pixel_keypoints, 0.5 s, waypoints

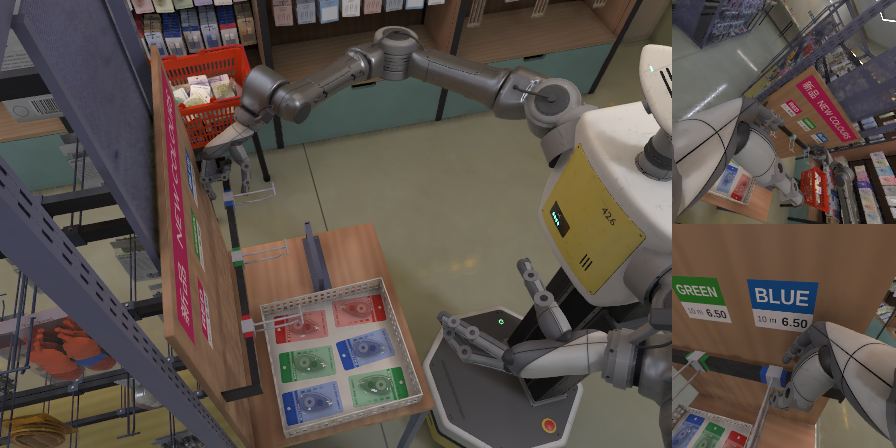R -232 -70 1082, 8 93 36, -98 13 -13, 32, tips 13 17 134, 16 85 136, 6 47 80, -11 44 71. L 193 90 642, -44 -62 65, 79 -61 -4, 104, tips 9 10 133, 25 -112 135, 6 -113 135, -11 -113 131. Camera 1252, 0 -57 -82

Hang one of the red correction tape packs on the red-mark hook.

R384340479407421487380427482t500500500i500500500m500500500r499500499 L717715500
